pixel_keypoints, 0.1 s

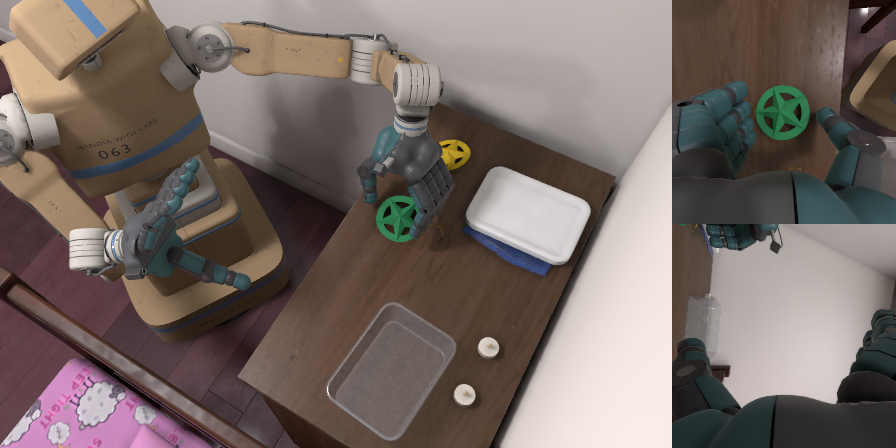R -197 20 1038, 94 -10 -32, -30 -69 -66, 156, tips 0 -124 161, 43 121 166, 14 121 166, -14 121 166, -43 121 166. L 126 -39 1234, -5 76 65, -85 -37 37, 97, tips 0 63 180, 43 -60 184, 14 -60 184, -14 -60 184, -43 -60 184. Camera 1126, -5 -48 -88

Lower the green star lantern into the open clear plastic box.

R323526500t500500500i500501499m500501499r500501499l500501499 L567399506534455506587489505t500501500i500500500m500500500r500500500l500499500
